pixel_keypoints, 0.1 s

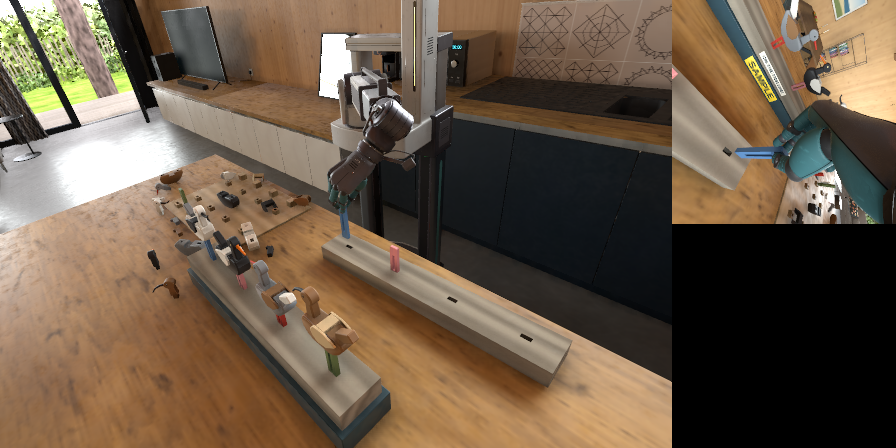R 18 -45 899, -18 61 77, -73 44 -52, 5, tips 14 36 122, 24 56 122, 6 57 123, -8 30 67, -17 31 60. Base. Camera 1541, -11 -83 -54

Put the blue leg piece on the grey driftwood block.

R520427506512477503506481507t500506498i499497499m500497499r500500498l500500500
